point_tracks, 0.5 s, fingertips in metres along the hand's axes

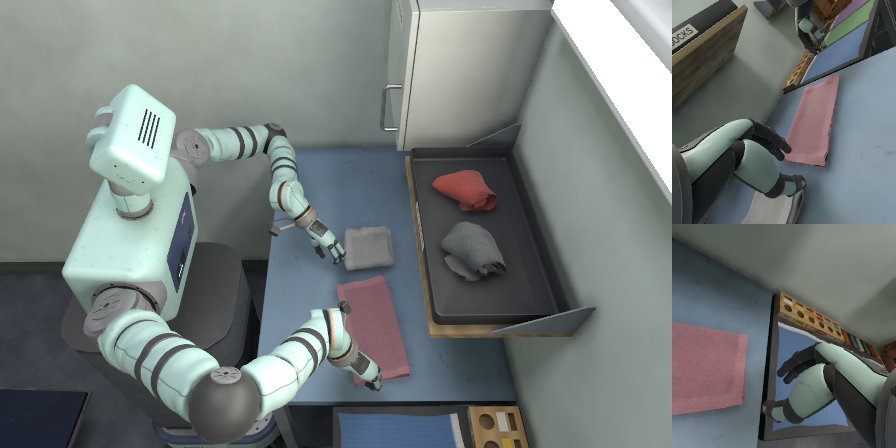R 54 326 977, -8 50 86, 84 50 -22, 34, tips 13 16 104, 18 63 105, 3 63 105. L -18 89 1183, 18 69 70, -83 -28 49, 32, tips 13 -17 104, 18 -61 105, 3 -61 105. Base. Camera 1072, -2 -63 -77
0: (367.9, 359.5, 0.874)
1: (349.4, 365.8, 0.983)
2: (370.7, 380.2, 0.971)
3 thumb: (0.013, 0.016, 0.104)
4 index: (0.018, 0.063, 0.105)
5 middle: (0.003, 0.063, 0.105)
10: (319.1, 225.3, 1.100)
11: (320.3, 253.7, 1.196)
12: (336.4, 259.9, 1.171)
13 thumb: (0.013, -0.017, 0.104)
14 index: (0.018, -0.061, 0.105)
15 middle: (0.003, -0.061, 0.105)
base: (0.000, 0.000, 0.000)

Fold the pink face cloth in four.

0: (369.1, 347.2, 0.893)
1: (348.9, 358.0, 0.998)
2: (372.3, 367.4, 0.992)
5 middle: (0.004, 0.063, 0.105)
10: (327.7, 217.8, 1.117)
11: (327.8, 246.3, 1.213)
12: (346.2, 250.8, 1.190)
13 thumb: (0.013, -0.015, 0.104)
14 index: (0.018, -0.063, 0.105)
15 middle: (0.003, -0.063, 0.105)
